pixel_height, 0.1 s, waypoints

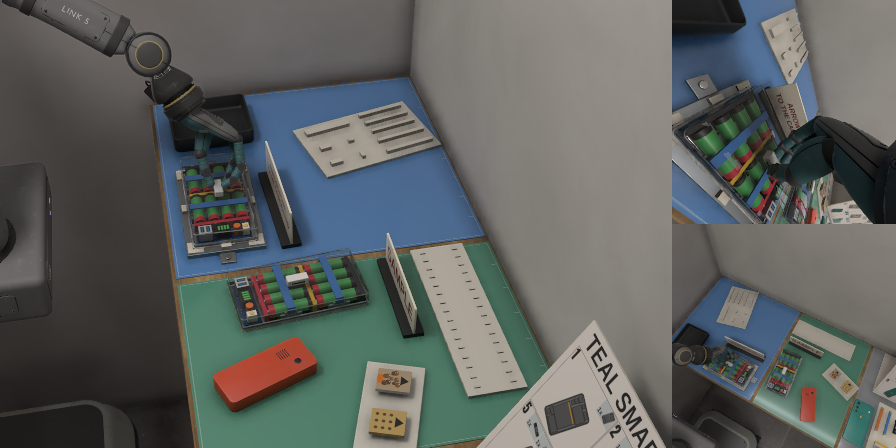R -171 986 1231, -3 88 -48, 98 12 15, 9, tips 13 27 105, 17 49 106, 3 49 105. Base. Camera 1043, 1 66 75, 100 -1 0

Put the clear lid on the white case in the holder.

R217181054499500496491t501502499i500496499m500501500 B501499500
